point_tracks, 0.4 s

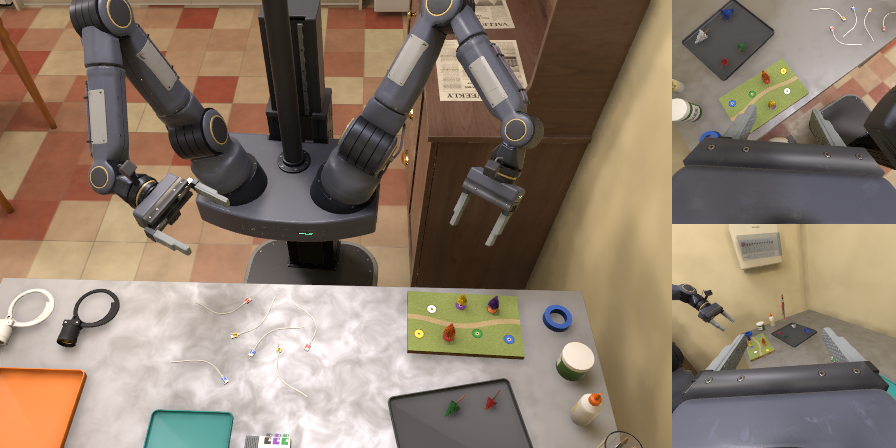R -246 1 1063, 87 42 -27, -49 73 -47, 110. L 288 12 1196, -35 87 34, -73 -48 49, 78. Camera 1962, -3 -62 -79
0: (152.7, 197.5, 1.095)
1: (223.5, 198.6, 1.093)
2: (181.6, 249.7, 1.033)
10: (497.7, 177.3, 1.156)
11: (452.7, 217.5, 1.220)
12: (492.1, 240.3, 1.172)

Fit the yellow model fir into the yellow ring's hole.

0: (152.6, 197.7, 1.095)
1: (223.4, 198.8, 1.093)
2: (181.5, 250.0, 1.033)
10: (486.7, 197.2, 1.139)
11: (451.7, 233.5, 1.229)
12: (485.5, 255.9, 1.182)
